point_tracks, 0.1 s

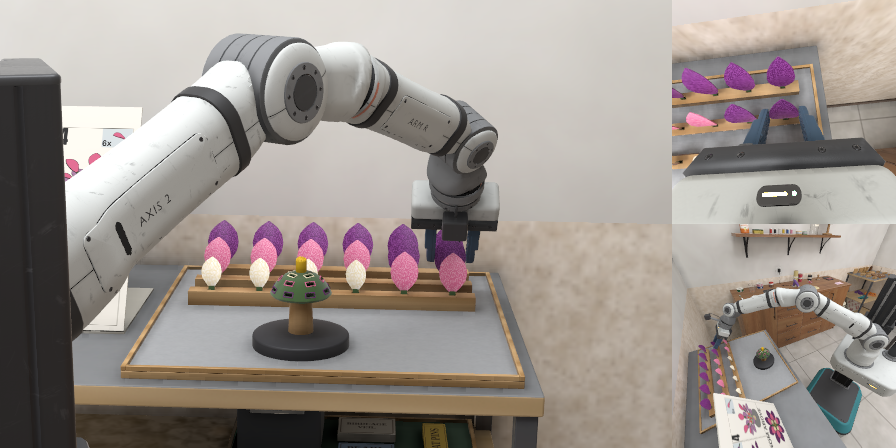R 156 38 1524, 2 64 77, 100 3 -6, 42. Camera 464, 1 -97 -23
0: (454.7, 192.5, 1.432)
1: (426.8, 249.9, 1.526)
2: (472.4, 251.4, 1.523)

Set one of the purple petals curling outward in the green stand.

0: (454.0, 176.4, 1.427)
1: (428.4, 235.6, 1.521)
2: (472.0, 237.2, 1.516)
